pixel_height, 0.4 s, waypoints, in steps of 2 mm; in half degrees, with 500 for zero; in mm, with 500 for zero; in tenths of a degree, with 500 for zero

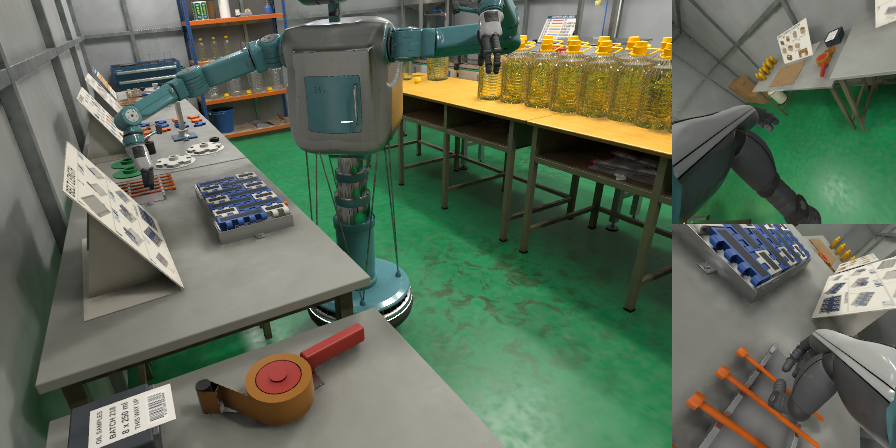R -637 482 1375, -7 98 16, 41 18 -90, 7, tips 18 31 107, 18 62 108, 6 44 74. L 375 176 1232, 0 100 0, 10 0 99, 96, tips 15 26 116, 21 -120 116, 4 -119 117. Base. Camera 1365, -3 43 90, 100 8 0

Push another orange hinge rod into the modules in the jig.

R153193429500499500500t500500500m500500500 L485067595500500500500t500500500i500500500m500500500
